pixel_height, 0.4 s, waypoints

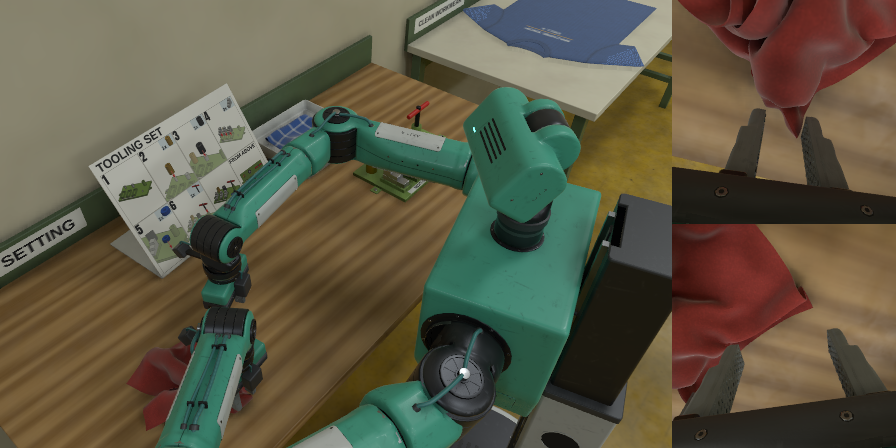R -213 925 710, 0 100 0, 25 0 97, 68. L -180 974 554, -1 100 1, 54 0 84, 30. Base. Camera 1023, 0 69 72, 100 1 0

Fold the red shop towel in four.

R232311097 L237390067499510501514 B500500500
